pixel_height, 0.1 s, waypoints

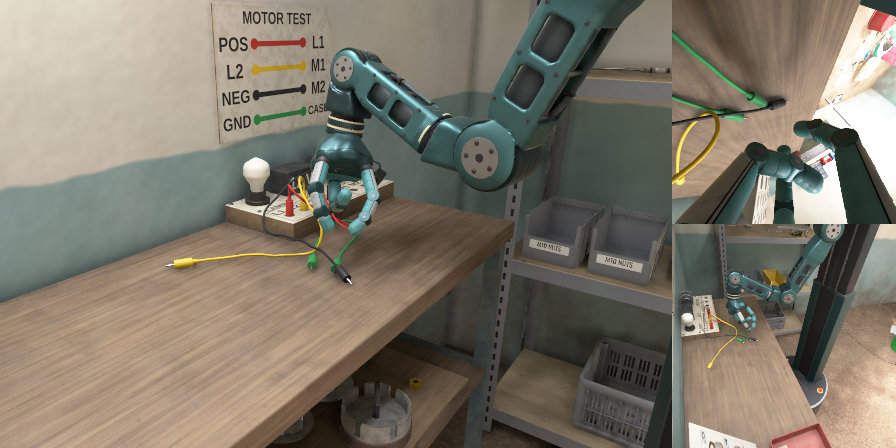R 8 284 773, -3 73 -68, 27 -65 -71, 33, tips 0 30 106, 19 11 152, -19 11 153. Base. Camera 359, 0 34 94, 100 -1 0

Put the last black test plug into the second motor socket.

R337228072503490497499t500500499i500500500m500500500 B500500499
